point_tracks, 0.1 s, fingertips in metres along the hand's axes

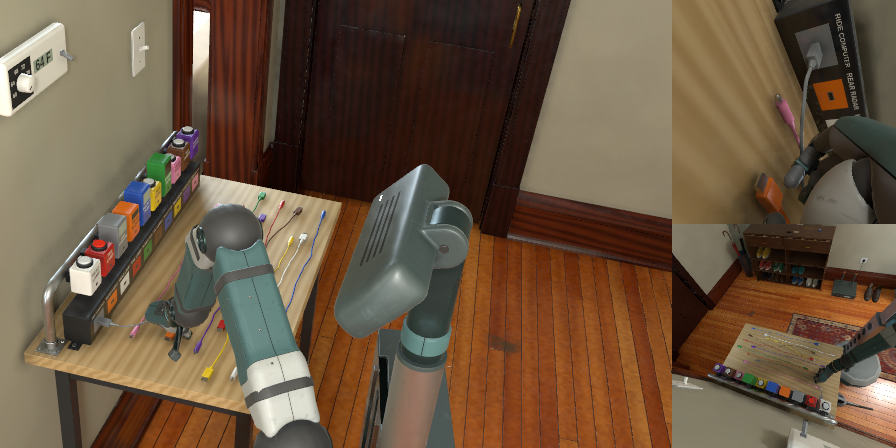R -354 232 1779, 16 47 87, -87 -34 35, 15, tips 17 26 107, 17 68 108, 6 44 74. Base. Camera 1216, 11 -83 -55
0: (153.9, 308.5, 1.674)
1: (179.8, 332.1, 1.772)
2: (166.9, 325.9, 1.785)
3 thumb: (0.017, 0.026, 0.107)
4 index: (0.017, 0.068, 0.108)
5 middle: (0.006, 0.044, 0.074)
base: (0.000, 0.000, 0.000)

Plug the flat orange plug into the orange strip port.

0: (154.0, 311.2, 1.678)
1: (179.7, 334.6, 1.776)
2: (167.0, 328.5, 1.788)
4 index: (0.017, 0.069, 0.108)
